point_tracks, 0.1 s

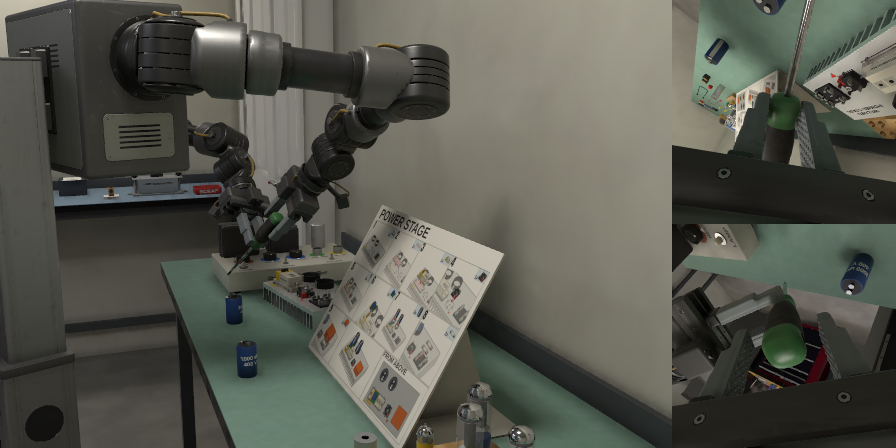R -131 -1 1495, -60 63 49, 20 71 -67, 57. L -171 35 1530, 30 79 -54, 73 17 66, 25. Base. Camera 490, -1 -98 -19
0: (305.7, 184.6, 1.437)
1: (269.8, 209.5, 1.521)
2: (275.0, 235.8, 1.469)
10: (242.2, 196.1, 1.594)
11: (263.3, 240.9, 1.545)
12: (246.3, 237.5, 1.515)
base: (0.000, 0.000, 0.000)

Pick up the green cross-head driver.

0: (298.1, 192.9, 1.449)
1: (262.9, 217.1, 1.534)
2: (267.9, 243.5, 1.482)
10: (242.1, 195.8, 1.594)
11: (258.6, 239.7, 1.536)
12: (251.1, 238.2, 1.523)
base: (0.000, 0.000, -0.001)
